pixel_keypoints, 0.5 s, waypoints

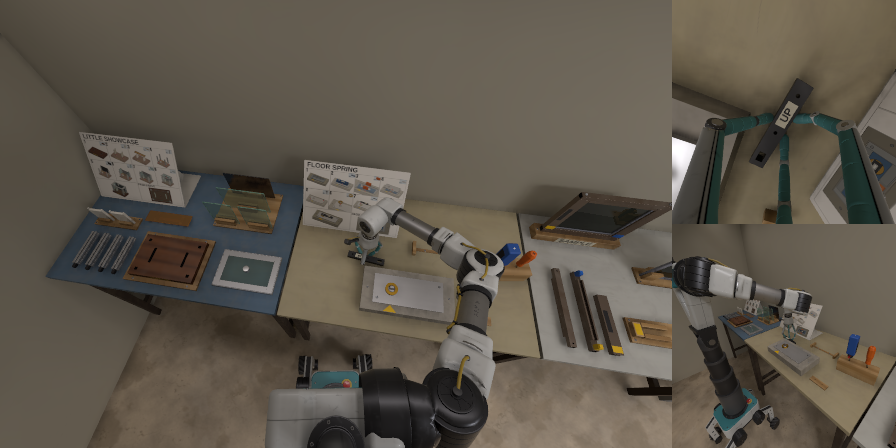R 121 134 1244, 0 50 87, 28 -83 48, 33, tips 0 -25 200, 19 11 200, -19 12 200. Base. Camera 1159, 0 -50 -87

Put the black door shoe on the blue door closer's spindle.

R530527500526553502529540498t500505498i496496498m507494498 B500500500
